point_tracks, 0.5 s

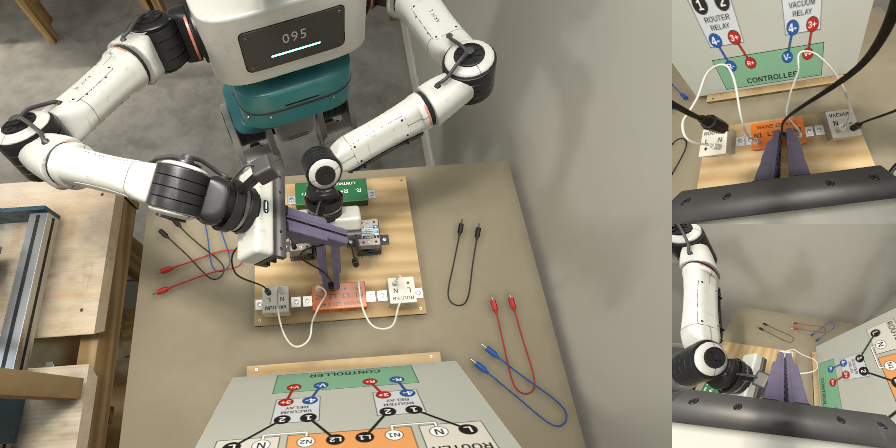R 2 21 671, 72 23 65, 7 91 -41, 2. L -10 120 875, 6 84 54, -100 7 0, 11. Base. Camera 930, -2 -40 -91
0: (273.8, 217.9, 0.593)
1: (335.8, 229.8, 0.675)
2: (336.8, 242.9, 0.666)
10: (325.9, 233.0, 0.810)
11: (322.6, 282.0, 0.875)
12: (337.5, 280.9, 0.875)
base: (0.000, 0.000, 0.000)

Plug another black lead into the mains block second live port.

0: (273.8, 217.9, 0.593)
1: (335.8, 229.2, 0.676)
2: (336.8, 243.4, 0.666)
10: (326.5, 236.7, 0.819)
11: (325.8, 283.8, 0.886)
12: (335.4, 283.1, 0.886)
